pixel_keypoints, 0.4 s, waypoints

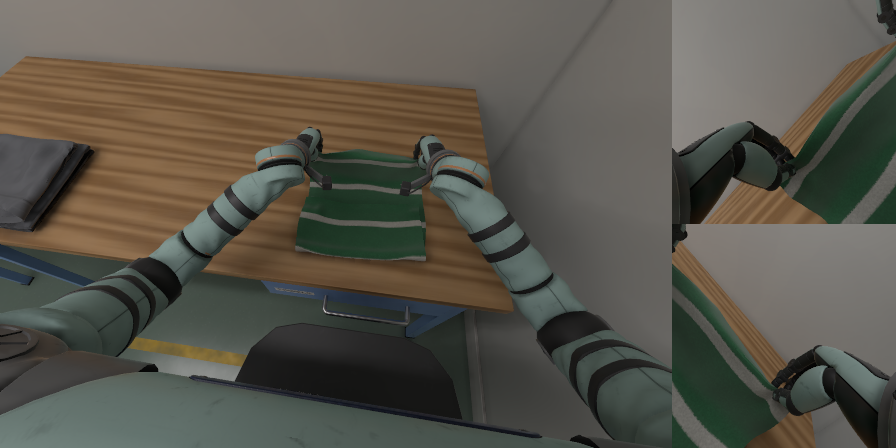R 195 -149 636, 2 9 100, 1 -100 9, 0, tips 11 37 102, 19 48 105, 2 47 104. L -47 -169 650, 11 11 99, -19 98 -9, 0, tips 12 -37 102, 18 -48 106, 4 -48 105. Base. Head 8 55. Camera 1383, -1 -49 -87

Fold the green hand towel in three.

R600373504582409503581398503t506523487i497480490m501490495 L469359503479398503481387503t505476487i499522489m500511494 B488500500
